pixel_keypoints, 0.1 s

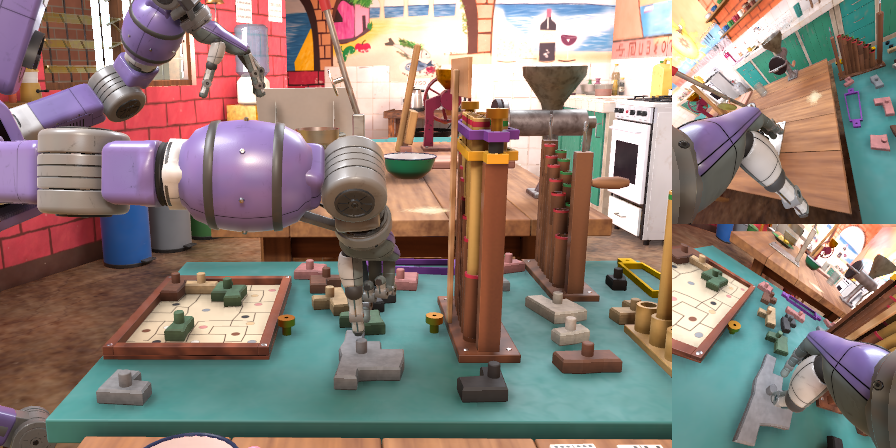R 33 119 834, 1 97 22, 25 -22 94, 14, tips 15 26 124, 15 67 125, 6 44 74, -10 40 66. L -205 -264 1308, 1 97 22, -88 12 -45, 96, tips 15 12 123, 21 -106 124, 4 -106 125, -13 -107 122. Base. Camera 1128, -1 -97 -22

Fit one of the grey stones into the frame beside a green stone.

R524507501522652501528637501t500500500i500500500m500500500r500500500 L394207500 B500500500
